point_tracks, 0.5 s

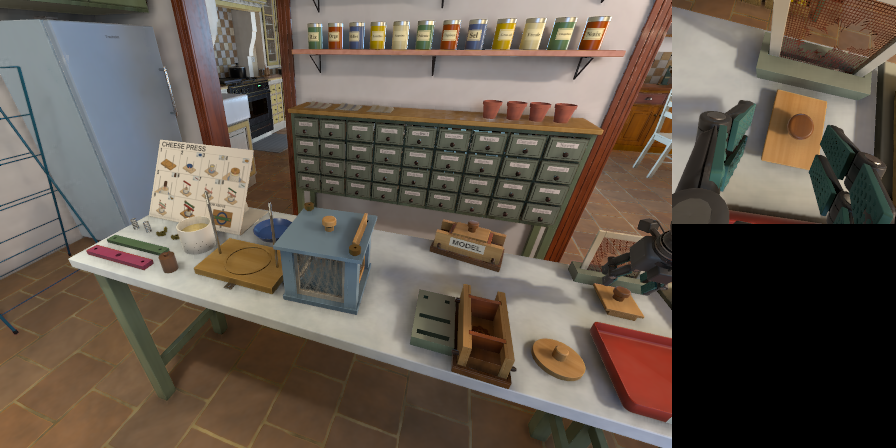R 687 128 715, 20 52 83, 91 21 -35, 62. Base. Camera 581, 0 -86 -51
0: (662.0, 255.1, 0.616)
1: (605.2, 272.6, 0.730)
2: (648.9, 282.1, 0.701)
base: (0.000, 0.000, 0.000)

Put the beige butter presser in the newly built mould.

0: (659.8, 246.0, 0.642)
1: (612.0, 262.9, 0.758)
2: (656.6, 275.9, 0.715)
